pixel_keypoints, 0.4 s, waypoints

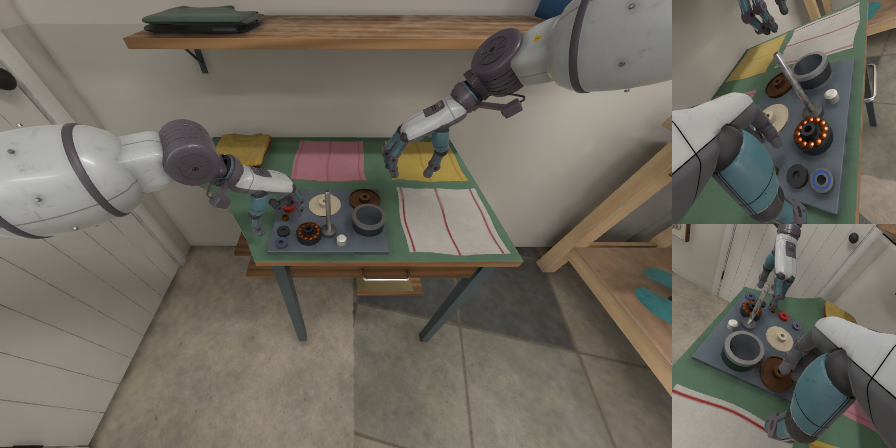R 187 -133 599, 0 67 74, -100 -7 7, 60, tips 21 18 153, 30 98 155, 6 98 154. L -137 -11 603, 0 67 75, -79 46 -41, 57, tips 21 -3 153, 21 -107 155, 9 -54 93. Base. Head 0 48. Camera 1238, 0 -67 -74

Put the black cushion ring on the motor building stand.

R587347500593420500557417500t500500500i500501500m500500500 L435436503435500511453486495t502483486i503514481m500500500 B500500500 E499500
